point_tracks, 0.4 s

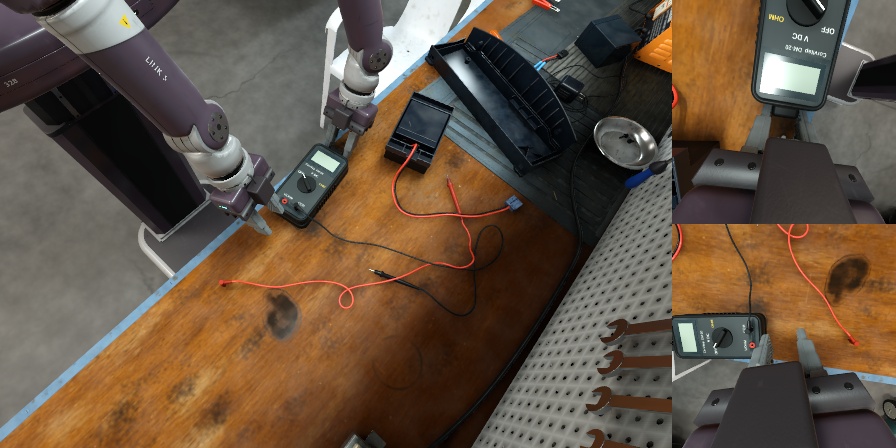R -120 -11 644, 26 50 82, -40 83 -38, 36. L 6 -168 801, -24 62 74, -84 -52 17, 36. Camera 693, 6 -39 -92
0: (234.9, 175.7, 0.545)
1: (275.1, 204.1, 0.654)
2: (260.1, 230.0, 0.633)
10: (352.9, 100.0, 0.712)
11: (327.3, 141.3, 0.805)
12: (348.3, 153.5, 0.796)

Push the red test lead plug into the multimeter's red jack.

0: (180.5, 223.9, 0.509)
1: (229.9, 237.1, 0.624)
2: (222.6, 268.2, 0.602)
10: (353.0, 100.1, 0.712)
11: (333.9, 145.2, 0.803)
12: (341.5, 149.7, 0.799)
